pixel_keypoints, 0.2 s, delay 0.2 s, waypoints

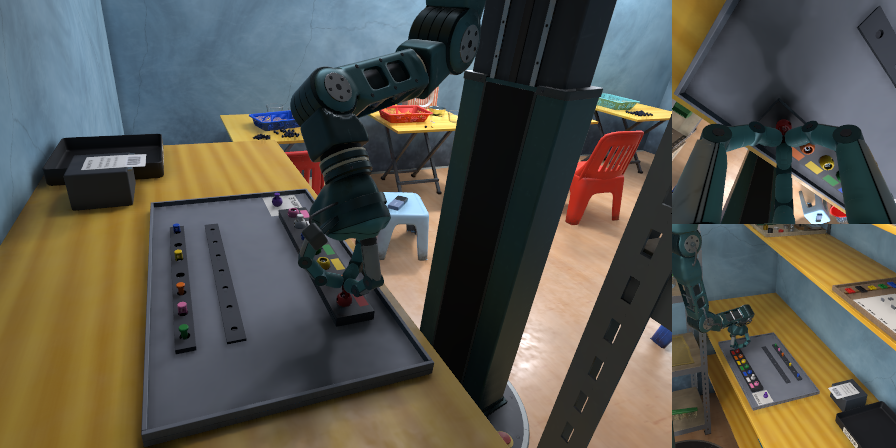R 12 84 588, -5 89 46, -55 -41 73, 6, tips 0 -12 137, 9 5 137, -10 6 137. Base. Camera 394, 5 -89 -46

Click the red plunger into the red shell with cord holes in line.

R513477504513604501501587506t500518484i477487476m523487476 B500500500
